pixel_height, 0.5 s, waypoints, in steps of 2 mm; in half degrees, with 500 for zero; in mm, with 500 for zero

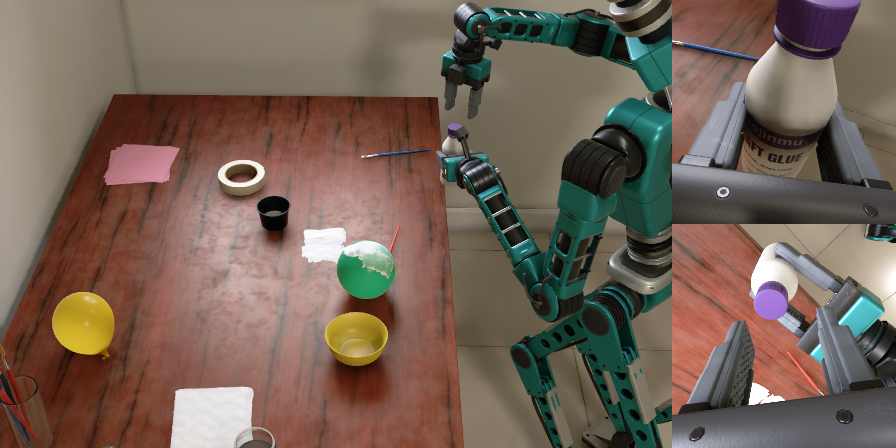R 259 1093 1762, -4 100 -2, 79 2 -61, 48. L 250 1231 1772, -17 35 92, 98 0 18, 51. Camera 2075, -1 63 78, 100 2 0

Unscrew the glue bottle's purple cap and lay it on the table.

R457108490502509495500 L452155422500500500477
